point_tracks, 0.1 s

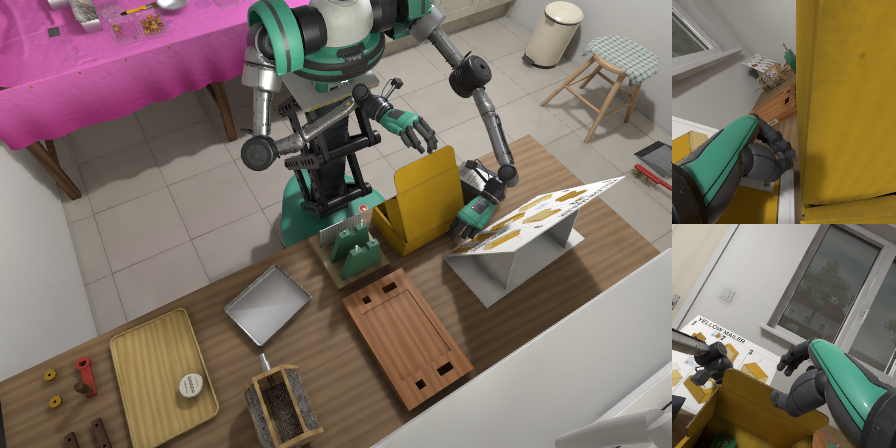R 238 -201 1092, 58 76 30, 39 6 -92, 30, tips 15 24 124, 24 70 125, 6 69 125, -10 40 66, -21 39 60. L 346 31 1210, -26 69 68, 67 -37 64, 0, tips 15 -41 124, 24 -50 125, 7 -50 125, -10 -41 60, -21 -40 54. Base. Camera 1883, 3 -54 -84
0: (400.9, 108.7, 1.056)
1: (419.4, 148.0, 1.115)
2: (430.5, 146.0, 1.069)
3: (0.015, 0.024, 0.124)
4: (0.024, 0.070, 0.125)
5: (0.006, 0.069, 0.125)
6: (-0.010, 0.040, 0.066)
7: (-0.021, 0.039, 0.060)
10: (472.7, 204.3, 1.129)
11: (454.4, 232.3, 1.216)
12: (451.1, 235.0, 1.204)
13: (0.015, -0.041, 0.124)
14: (0.024, -0.050, 0.125)
15: (0.007, -0.050, 0.125)
16: (-0.010, -0.041, 0.060)
17: (-0.021, -0.040, 0.054)
base: (0.000, 0.000, 0.000)

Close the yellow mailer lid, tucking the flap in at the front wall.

0: (401.3, 109.7, 1.062)
1: (420.2, 148.6, 1.119)
2: (431.0, 146.7, 1.072)
6: (-0.010, 0.040, 0.065)
7: (-0.021, 0.039, 0.059)
10: (472.8, 204.2, 1.129)
11: (454.5, 232.3, 1.216)
12: (451.2, 234.9, 1.203)
13: (0.015, -0.044, 0.123)
14: (0.023, -0.048, 0.124)
15: (0.006, -0.048, 0.124)
